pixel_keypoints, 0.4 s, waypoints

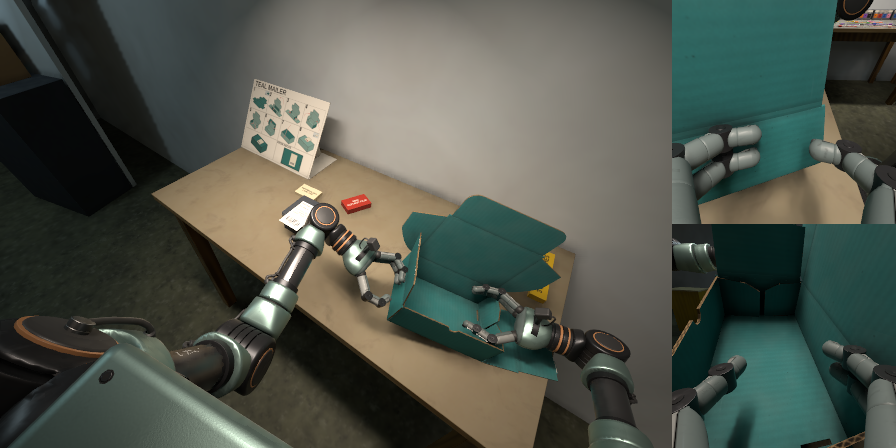R 328 200 669, -86 -26 44, 48 -70 53, 76, tips 0 -45 145, 12 45 147, -12 52 146. L 139 153 644, 73 68 -6, -60 60 -53, 40, tips 0 30 129, 12 -27 130, -12 -28 131. Base. Camera 693, 0 -70 -71

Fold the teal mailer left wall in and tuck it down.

R689662518629654510636607510t500503500i500497500m500493501 L518564497561613517566584505t500496500i500503501m500505500 B500500500
